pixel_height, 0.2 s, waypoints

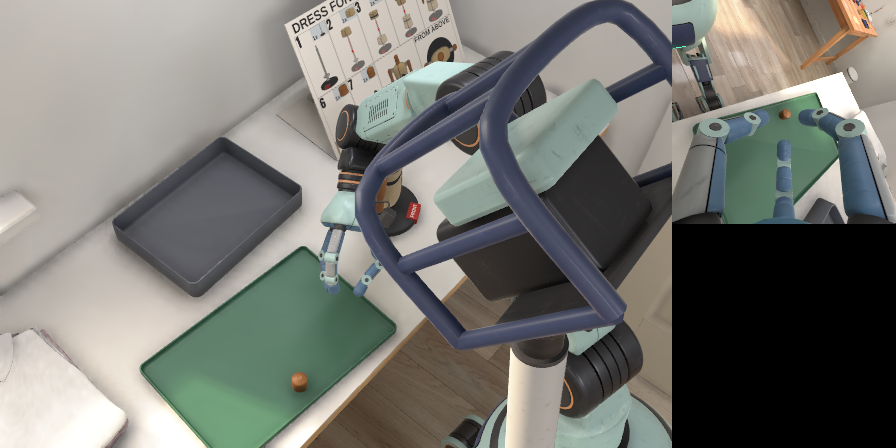R 23 1057 713, -13 60 -79, -99 -16 4, 40, tips 0 -28 147, 24 14 147, -24 14 147. Base. Camera 1218, 1 78 62, 100 -1 0

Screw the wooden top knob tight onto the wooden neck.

R334296150514454522499t500501500i500500500m500500500 B500501500
